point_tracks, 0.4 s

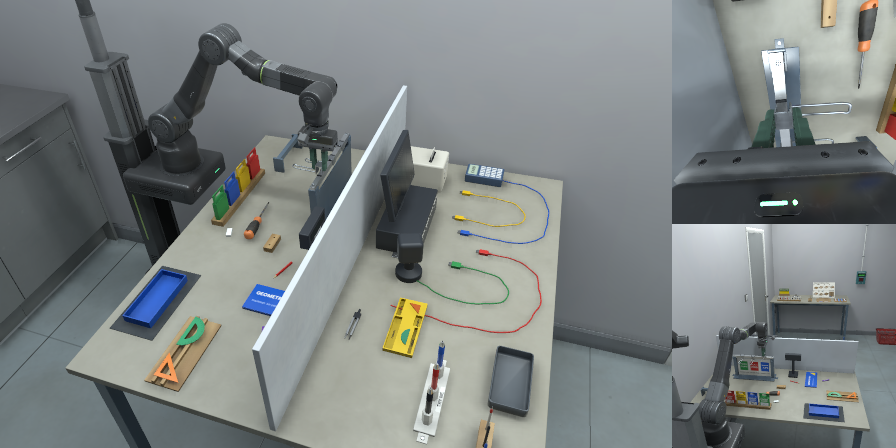R -50 -181 1680, 4 77 64, -94 -19 28, 22. Base. Camera 1162, -4 -77 -64
0: (316.3, 130.3, 1.603)
1: (325.0, 165.5, 1.674)
2: (312.3, 163.3, 1.686)
base: (0.000, 0.000, 0.000)

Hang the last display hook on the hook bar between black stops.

0: (317.8, 132.6, 1.607)
1: (323.0, 167.1, 1.681)
2: (317.0, 166.0, 1.687)
